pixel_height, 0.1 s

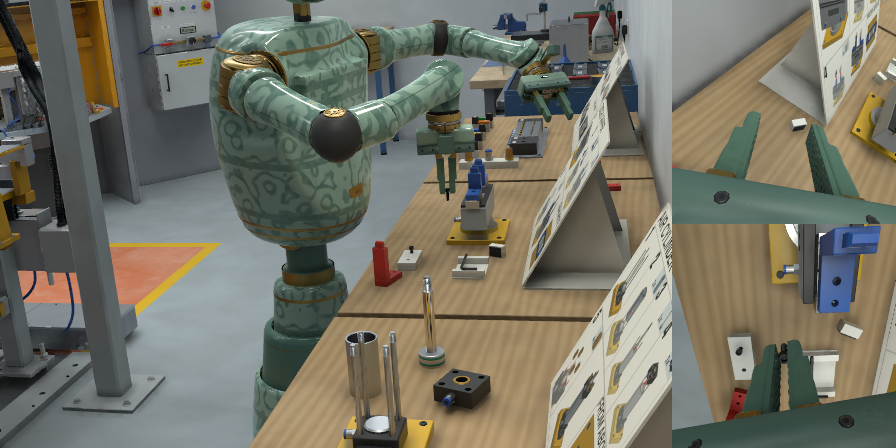R 183 473 1808, 0 100 0, 100 0 -7, 8. L 479 408 2134, 16 55 -82, -98 -1 -20, 42. Base. Camera 610, -2 28 96, 100 9 0

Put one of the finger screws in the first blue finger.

R460176149500512500492 L557114202 B500500500
